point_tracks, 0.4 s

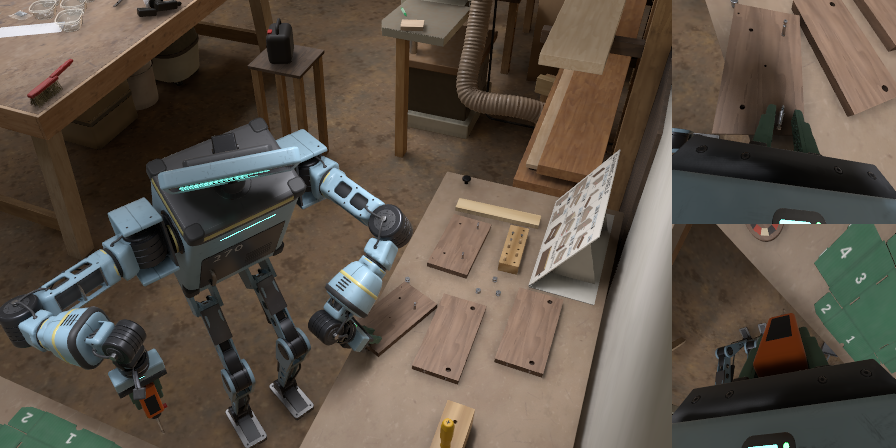R -432 400 1528, 5 74 67, -82 41 -39, 42. L 104 311 1847, 62 23 75, 56 54 -63, 24. Base. Camera 2312, -5 -73 -68
0: (134.2, 365.7, 1.448)
1: (160.0, 389.8, 1.540)
2: (134.9, 403.6, 1.516)
10: (346.0, 330.0, 1.758)
11: (377.0, 339.7, 1.833)
12: (367.7, 329.6, 1.861)
base: (0.000, 0.000, 0.000)

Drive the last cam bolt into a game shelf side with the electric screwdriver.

0: (134.0, 365.3, 1.447)
1: (157.8, 390.5, 1.538)
2: (136.8, 402.1, 1.518)
10: (346.0, 332.4, 1.765)
11: (376.9, 342.0, 1.841)
12: (367.6, 331.9, 1.868)
